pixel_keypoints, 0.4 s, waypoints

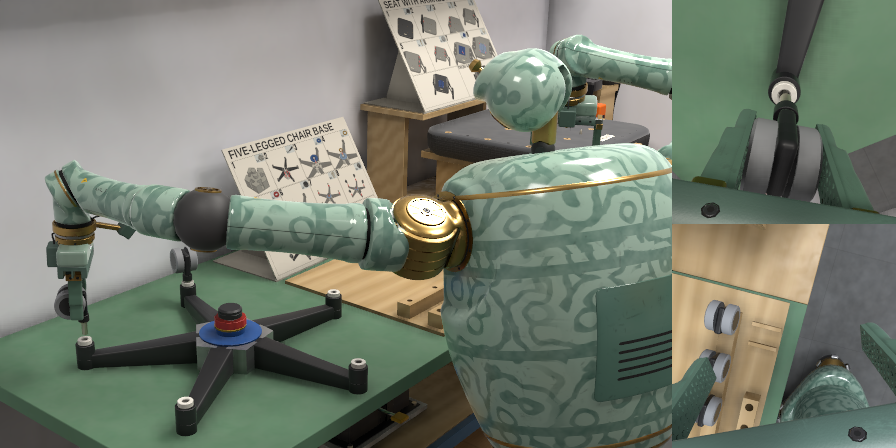R 472 -150 1942, 5 85 53, 97 8 -21, 110. L -435 139 1583, -4 94 33, 15 33 -93, 42. Base. Camera 758, 0 -95 -32

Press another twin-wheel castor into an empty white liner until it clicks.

R730312500 L240524502241633505244614499 B500500500
